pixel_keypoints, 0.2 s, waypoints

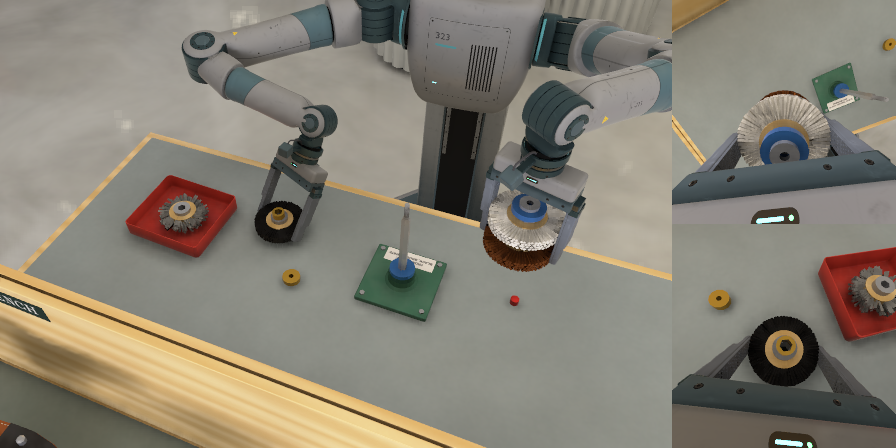R -132 -5 1446, -36 85 39, -68 -52 51, 116. L 308 22 1026, 3 67 74, -79 -44 43, 116. Base. Camera 1082, -3 -67 -74

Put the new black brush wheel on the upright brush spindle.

R475378422484473425438437417 L697439498648491497718542499 B500501500
